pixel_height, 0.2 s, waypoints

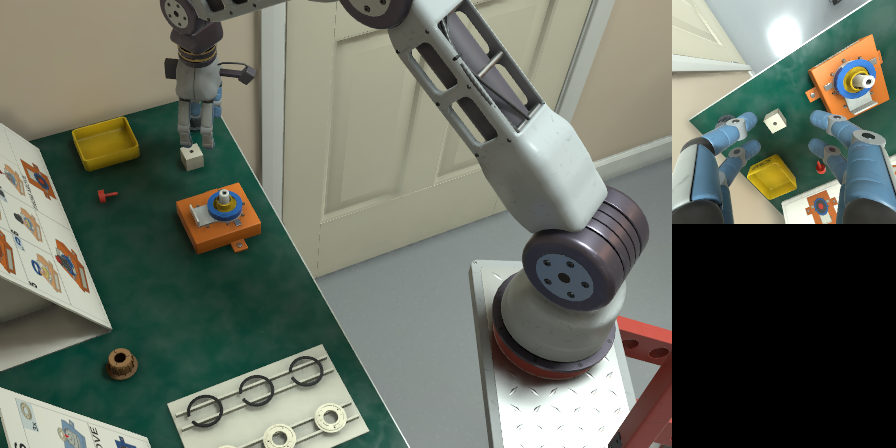R -164 1052 1073, -1 100 -1, -6 -1 -100, 59, tips 18 -37 146, 18 37 146, -18 37 146, -18 -37 146. Camera 1165, 5 77 64, 100 -6 0

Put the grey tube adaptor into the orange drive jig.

R193105100501535501499t500499500i500500500m500500500r500500500
